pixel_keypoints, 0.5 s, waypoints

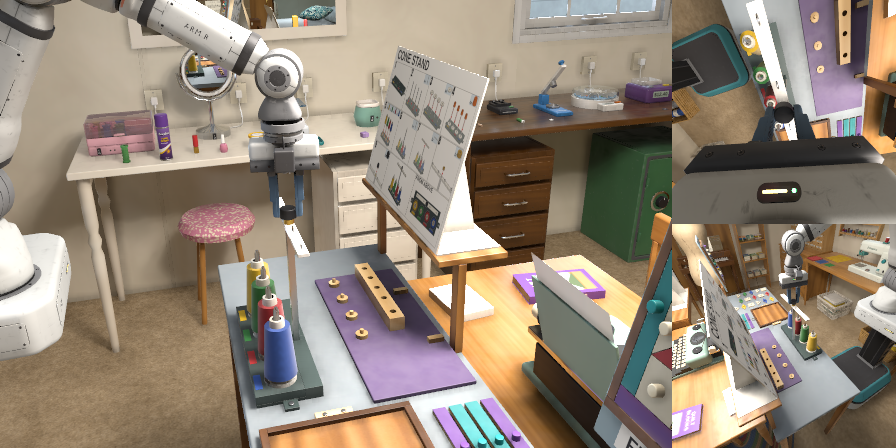R -81 -26 1080, 3 92 39, 100 -5 6, 27. Camera 671, -3 -92 -39

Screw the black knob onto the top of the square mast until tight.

R447373501448474509454479492
